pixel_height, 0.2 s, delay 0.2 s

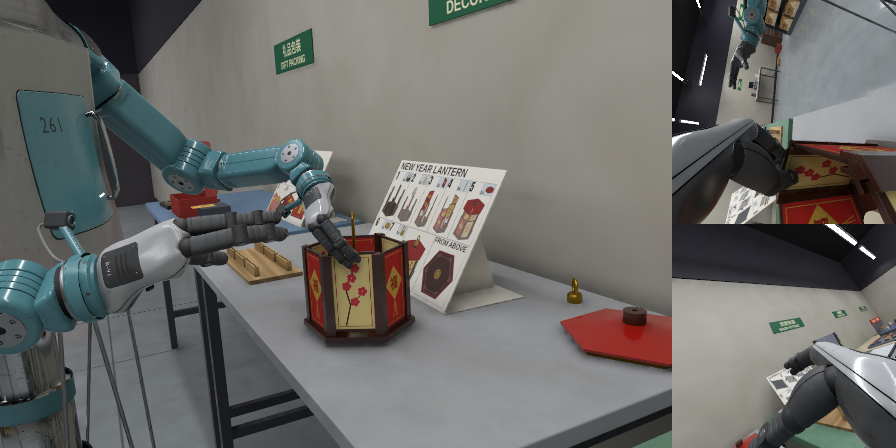R -105 120 546, 76 13 64, 62 -43 -66, 96, tips 15 -12 123, 21 106 124, 4 106 125. L 7 231 875, 56 81 -18, 17 11 98, 1, tips 15 -38 124, 21 -54 126, 4 -55 126. Base. Camera 385, -1 19 98, 100 7 0

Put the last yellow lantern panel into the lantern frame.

R241242265 L349261148500499501503t500501500i500498500m500498500 B500500500
